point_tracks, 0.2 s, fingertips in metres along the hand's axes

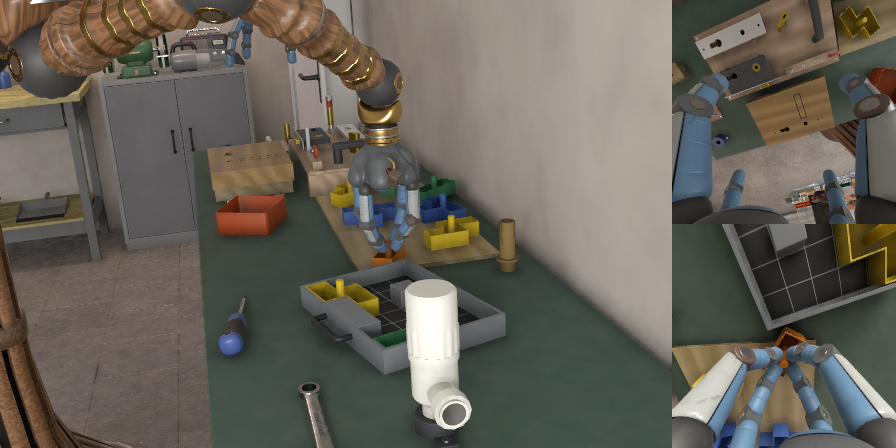R 93 29 1457, 8 95 32, -78 -14 61, 13, tips 0 -16 179, 17 0 179, 0 17 179, -16 0 179. L -171 -427 2048, 8 95 32, 58 21 -78, 195, tips 0 110 179, 110 0 179, 0 -110 179, -110 0 179. Base. Camera 551, -8 -95 -31
0: (383.2, 174.4, 1.420)
1: (394.7, 240.3, 1.447)
2: (379.5, 237.5, 1.468)
3 thumb: (0.000, -0.016, 0.179)
4 index: (0.017, 0.000, 0.179)
5 middle: (0.000, 0.017, 0.179)
6 ring: (-0.016, 0.000, 0.179)
10: (262.2, 4.7, 2.010)
11: (290.3, 56.0, 1.964)
12: (245.9, 51.7, 2.133)
13 thumb: (0.000, 0.110, 0.179)
14 index: (0.110, 0.000, 0.179)
15 middle: (0.000, -0.110, 0.179)
16 ring: (-0.110, 0.000, 0.179)
base: (0.000, 0.000, 0.000)

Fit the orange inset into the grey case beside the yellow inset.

0: (383.2, 176.1, 1.421)
1: (391.9, 241.3, 1.453)
2: (382.7, 239.6, 1.465)
3 thumb: (0.000, -0.013, 0.179)
4 index: (0.013, 0.000, 0.179)
5 middle: (0.000, 0.013, 0.179)
6 ring: (-0.011, 0.000, 0.179)
10: (262.0, 4.7, 2.011)
11: (290.2, 56.0, 1.964)
12: (245.8, 51.7, 2.133)
